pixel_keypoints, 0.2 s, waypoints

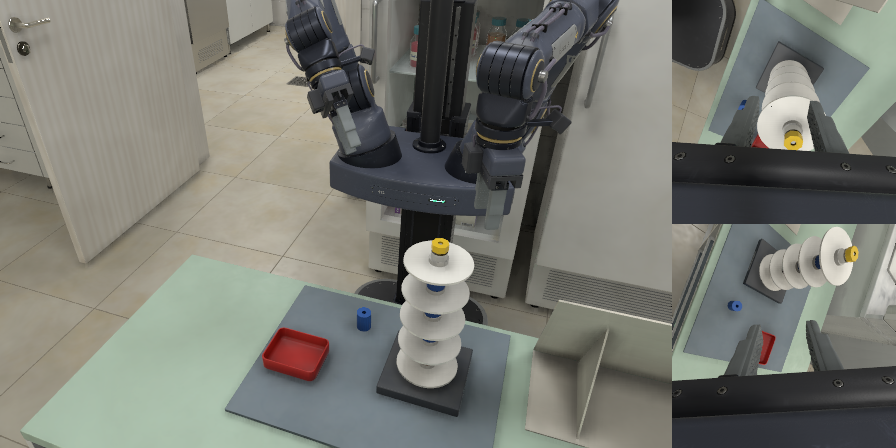R 28 -146 988, 35 94 -3, 12 -8 -99, 43. L 235 -20 843, 2 82 57, 5 57 -82, 48. Base. Camera 824, -2 -83 -56

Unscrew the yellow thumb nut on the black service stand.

R505306508531398490525386491 L652376494639499496643464493 B500500500
